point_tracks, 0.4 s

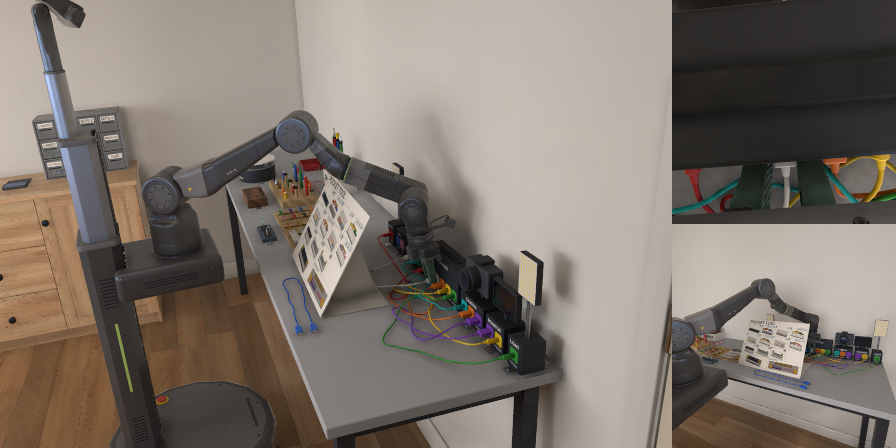R 262 148 1679, 26 87 41, 27 34 -90, 16. Base. Camera 1619, -7 -93 -37
0: (421.0, 239.1, 1.630)
1: (427.1, 273.8, 1.696)
2: (432.6, 279.4, 1.663)
base: (0.000, 0.000, 0.000)

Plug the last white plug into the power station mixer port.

0: (420.5, 236.8, 1.625)
1: (426.2, 270.8, 1.696)
2: (433.1, 277.8, 1.655)
